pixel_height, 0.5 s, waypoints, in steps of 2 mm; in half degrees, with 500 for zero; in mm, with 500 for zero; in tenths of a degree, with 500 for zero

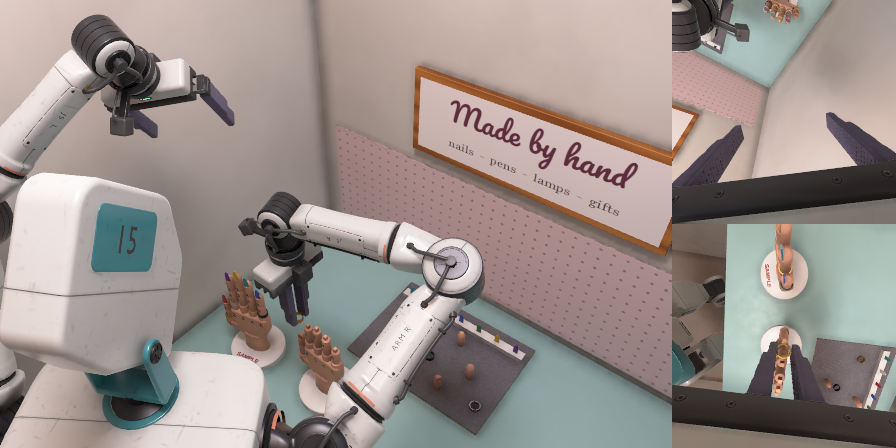R -130 917 738, 0 100 0, 66 0 75, 21. L -280 551 862, 15 82 55, -99 15 4, 128. Base. Camera 1930, -4 68 73, 100 6 0

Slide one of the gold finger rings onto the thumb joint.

R299330479500500500479 L189122690 B500500500
